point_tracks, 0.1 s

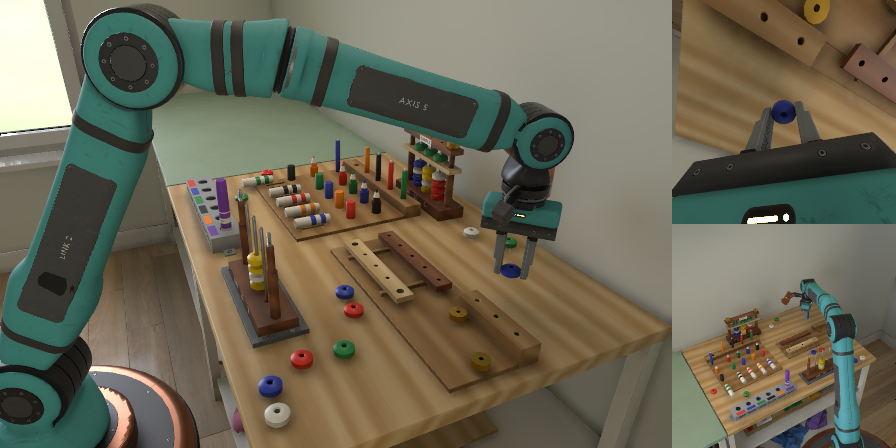R 289 72 819, 1 89 45, -90 -19 39, 31. Base. Camera 1258, -1 -89 -45
0: (522.1, 200.2, 0.765)
1: (526.6, 270.3, 0.809)
2: (494.7, 263.4, 0.829)
base: (0.000, 0.000, 0.000)

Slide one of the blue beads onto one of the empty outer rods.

0: (489.1, 180.6, 0.757)
1: (485.6, 250.6, 0.807)
2: (473.3, 247.5, 0.816)
